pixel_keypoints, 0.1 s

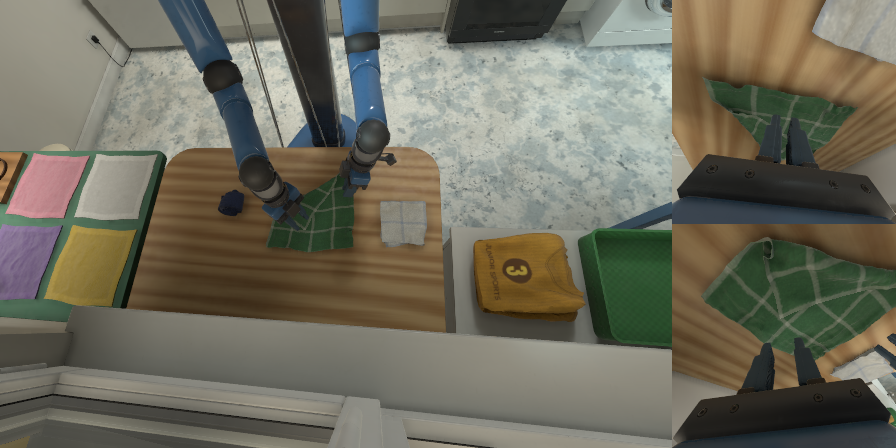R -106 -10 860, 32 46 83, 63 -76 18, 30. L 36 -100 895, -23 47 86, 9 88 -46, 13. Base. Camera 1028, -12 -32 -94

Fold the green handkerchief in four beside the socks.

R442460500 L525422485512464488511449487 B500500500
